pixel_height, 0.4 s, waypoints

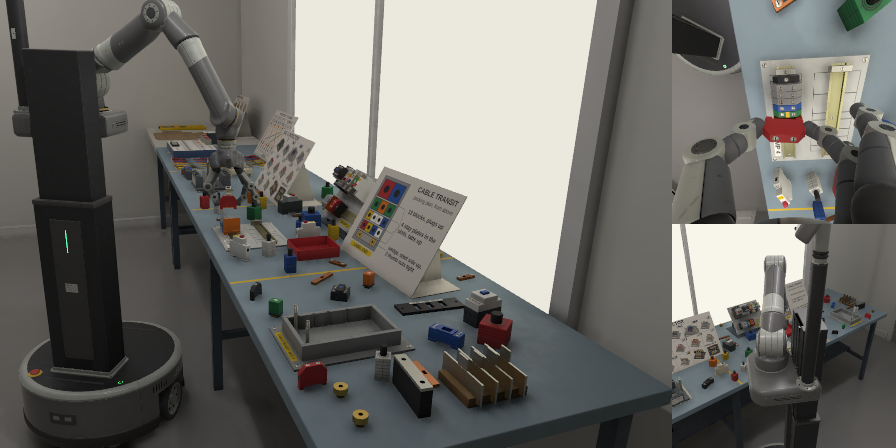R -349 484 1853, 0 100 1, 96 0 27, 49, tips 0 -37 175, 30 95 176, 0 35 178, -30 95 176. Base. Camera 608, 1 29 96, 100 -3 0

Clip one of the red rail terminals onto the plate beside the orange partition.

R231207105500490499485t500524493i500500500m500462486r500500500 B500500500
